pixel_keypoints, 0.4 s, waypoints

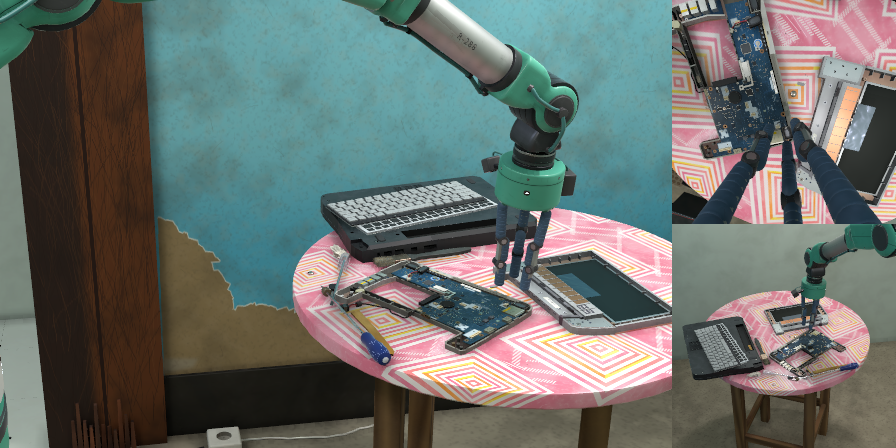R 282 82 1783, -8 89 45, 24 -42 87, 31. Camera 821, 1 -92 -39

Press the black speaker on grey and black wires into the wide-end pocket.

R691426484682549472688519488
